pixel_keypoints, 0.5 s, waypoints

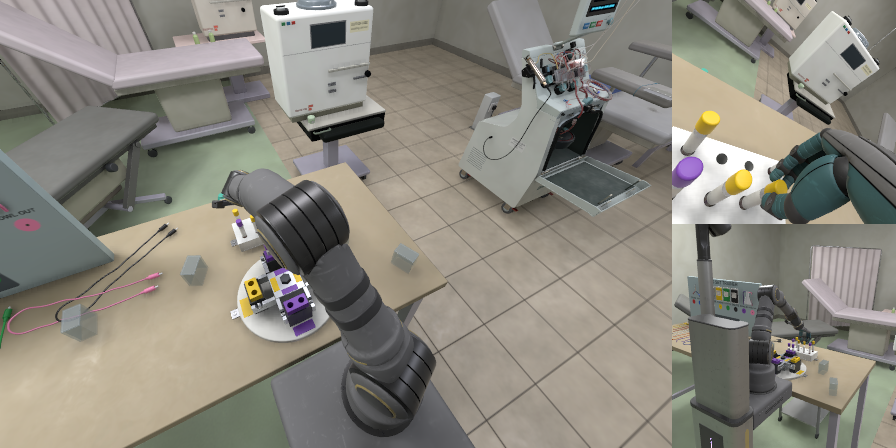R -204 -33 779, 0 65 76, 9 -76 65, 12, tips 13 26 104, 18 50 106, 4 50 105. Base. Camera 672, 0 -66 -75

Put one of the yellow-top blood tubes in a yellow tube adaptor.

R417416457426471467428464458t501510497i499493497m500497498 B500500500
